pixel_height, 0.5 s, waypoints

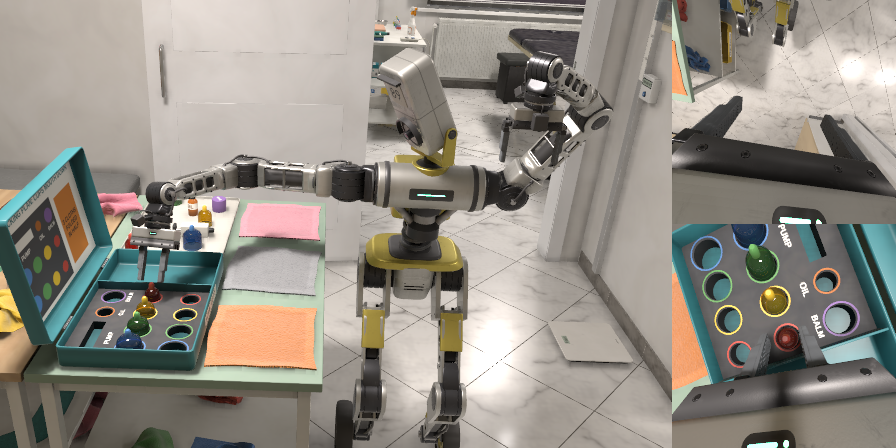R -419 865 1450, -6 87 -50, -99 0 13, 40. L 471 514 1467, 0 100 0, 100 0 -1, 110. Base. Camera 955, 2 43 90, 100 -5 0

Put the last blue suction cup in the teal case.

R155256122503525496530 L528157441 B500500500
